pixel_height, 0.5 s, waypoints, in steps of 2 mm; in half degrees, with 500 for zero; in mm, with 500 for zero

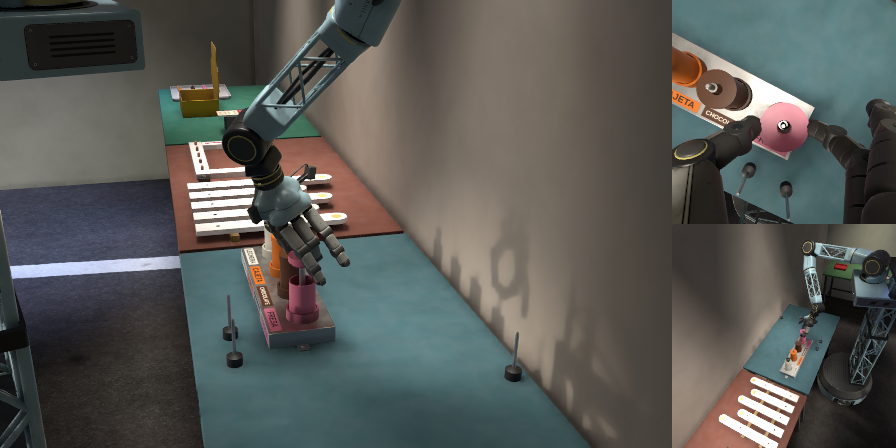R -67 613 1374, 31 92 22, 62 -2 -78, 49, tips 0 -37 175, 30 100 175, 0 35 177, -30 95 176. Camera 1576, 0 37 93, 100 -1 0

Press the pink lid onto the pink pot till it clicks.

R300267464500500500485t500526492i500500500m500460486r500500500
